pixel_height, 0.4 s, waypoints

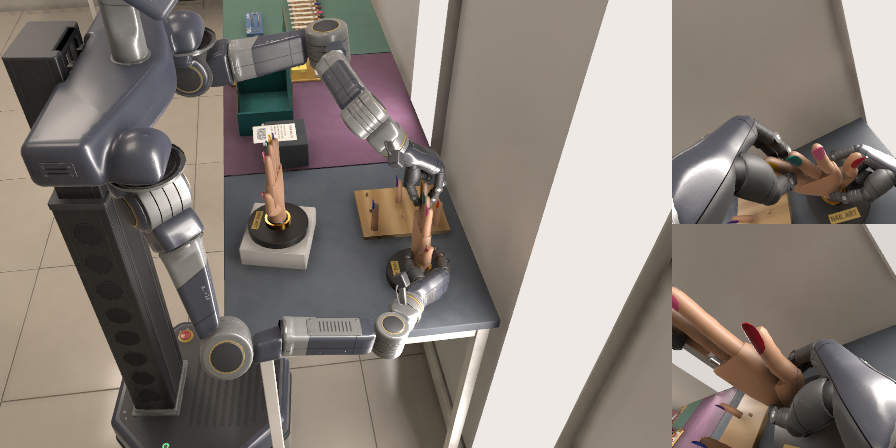R 179 967 926, -14 13 98, 99 -1 15, 28, tips 15 26 124, 24 69 126, 6 69 125, -10 43 56, -22 41 51. L 174 830 948, 5 100 -7, -97 4 -23, 7, tips 15 -35 124, 23 -56 125, 6 -58 125, -10 -43 56, -22 -42 51. Base. Camera 1046, 0 69 73, 100 0 0

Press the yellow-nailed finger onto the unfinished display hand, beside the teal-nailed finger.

R419253079500499500485t501514496i498490497m501493498r500500500l501499501 L422203203500500500493t502485495i498510496m500507497r499500499l501501501 B500500500
